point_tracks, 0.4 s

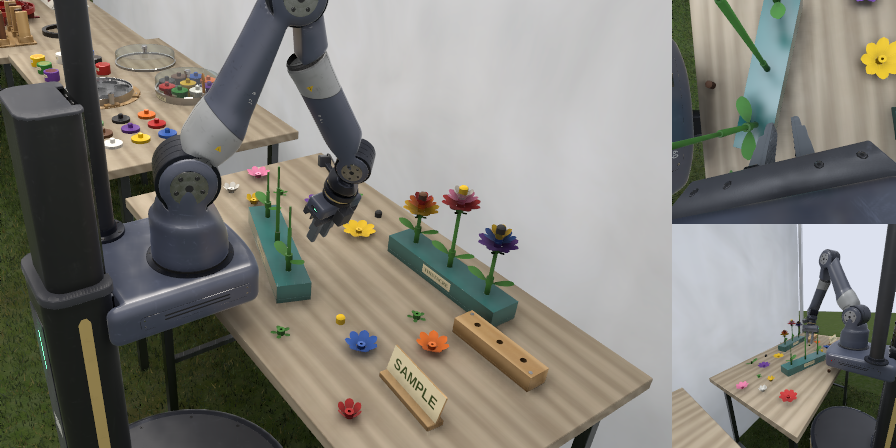R -39 19 1436, -34 63 70, 72 -31 62, 23. Base. Camera 876, 6 -86 -51
0: (336.0, 195.1, 1.352)
1: (309.5, 235.1, 1.423)
2: (324.3, 228.7, 1.449)
base: (0.000, 0.000, 0.000)

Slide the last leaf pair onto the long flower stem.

0: (352.7, 184.1, 1.441)
1: (327.3, 222.0, 1.512)
2: (340.9, 216.1, 1.539)
